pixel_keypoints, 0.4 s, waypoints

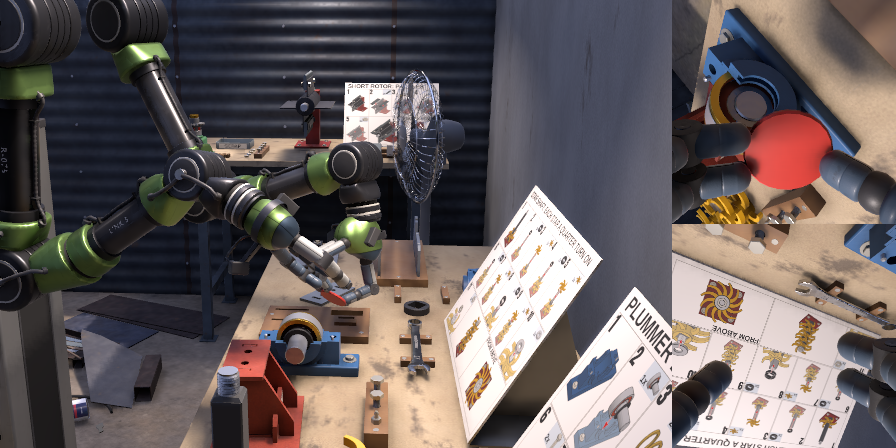R -10 76 1074, 69 63 36, -43 -4 90, 60, tips 0 -39 146, 12 39 147, -12 38 147. L -6 124 1253, -41 86 -31, 73 51 46, 34, tips 0 27 129, 12 -25 131, -12 -24 130. Base. Camera 1350, 0 -96 -27

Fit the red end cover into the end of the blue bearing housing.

R432499500505582498480574502t500500500i500500500m500500500 L517529526490613496484587497t500496499i500503499m500501500 B500500500
